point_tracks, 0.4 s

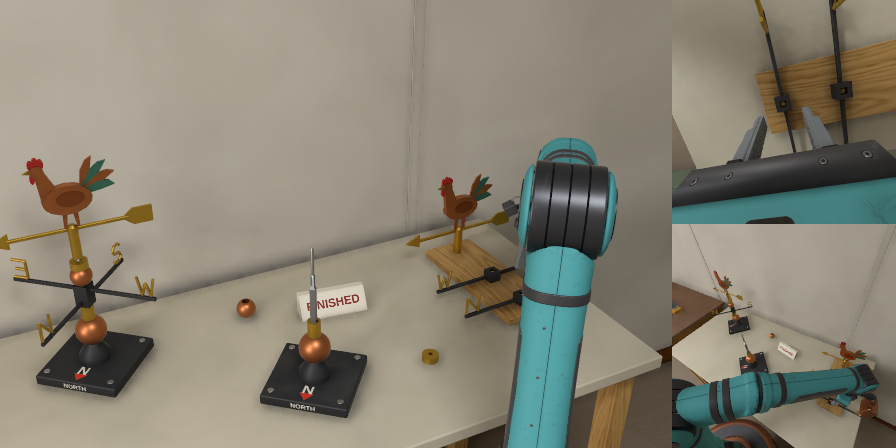R 395 93 1692, -17 91 39, -46 -42 78, 51. Camera 992, -1 -88 -48
0: (544.7, 215.0, 1.645)
1: (540.4, 276.8, 1.664)
2: (518.0, 260.7, 1.719)

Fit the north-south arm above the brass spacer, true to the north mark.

0: (545.0, 222.6, 1.654)
1: (540.8, 283.9, 1.674)
2: (518.5, 267.6, 1.729)
